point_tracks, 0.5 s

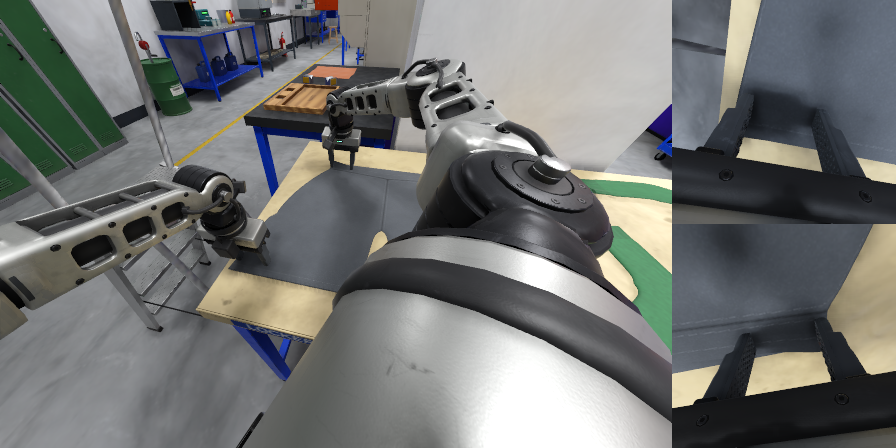R 20 -202 759, 4 56 83, -98 -16 15, 56. L -185 72 494, 3 59 81, 98 16 -15, 56. Base. Head -57 46. Camera 423, 0 -70 -72
0: (340.4, 131.4, 0.659)
1: (352.1, 164.6, 0.753)
2: (330.1, 161.9, 0.765)
10: (228.7, 224.0, 0.397)
11: (267.2, 259.0, 0.488)
12: (235.7, 252.8, 0.500)
base: (0.000, 0.000, 0.000)
head: (-0.998, 0.800)

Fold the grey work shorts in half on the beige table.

0: (340.4, 132.0, 0.662)
1: (352.1, 165.1, 0.755)
2: (330.1, 162.4, 0.767)
10: (229.8, 225.0, 0.400)
11: (267.8, 259.6, 0.491)
12: (236.5, 253.4, 0.503)
